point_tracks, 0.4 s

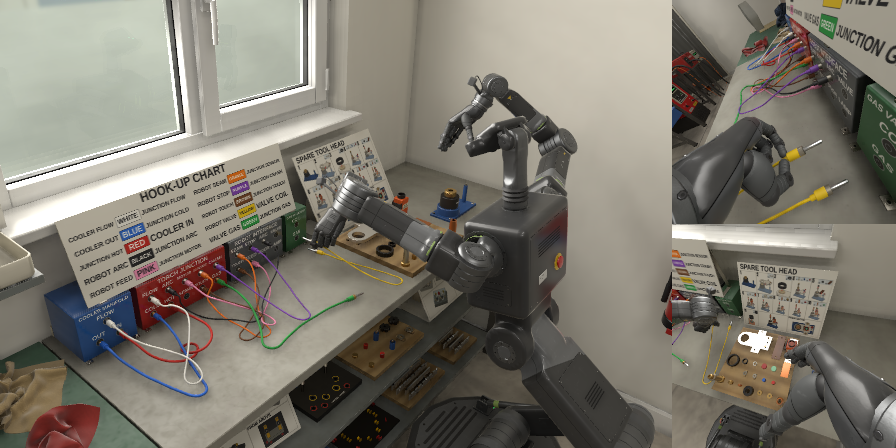R 392 -258 1871, -17 97 -16, -71 -1 71, 96, tips 15 -12 123, 21 106 124, 4 106 125, -13 107 122, -28 104 102. L -52 73 1807, -22 81 55, 48 -40 78, 0, tips 17 -38 106, 20 -54 108, 6 -44 64, -10 -41 56, -22 -41 51. Base. Camera 974, 2 -88 -47
0: (460.2, 109.0, 1.890)
1: (470.9, 142.0, 1.830)
2: (440.5, 145.3, 1.912)
3: (0.015, -0.012, 0.123)
4: (0.021, 0.106, 0.124)
5: (0.004, 0.106, 0.125)
6: (-0.013, 0.107, 0.122)
7: (-0.028, 0.104, 0.102)
10: (326.5, 215.2, 1.741)
11: (320.0, 244.9, 1.815)
12: (316.9, 247.6, 1.800)
13: (0.017, -0.038, 0.106)
14: (0.020, -0.054, 0.108)
15: (0.006, -0.044, 0.064)
16: (-0.010, -0.041, 0.056)
17: (-0.022, -0.041, 0.051)
base: (0.000, 0.000, 0.000)

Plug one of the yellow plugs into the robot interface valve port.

0: (460.2, 109.0, 1.890)
1: (470.9, 142.0, 1.830)
2: (440.4, 145.3, 1.912)
10: (314.2, 212.0, 1.707)
11: (310.7, 243.1, 1.780)
12: (306.9, 245.7, 1.765)
13: (0.019, -0.049, 0.099)
14: (0.021, -0.043, 0.100)
15: (0.006, -0.045, 0.063)
16: (-0.010, -0.043, 0.056)
17: (-0.022, -0.042, 0.050)
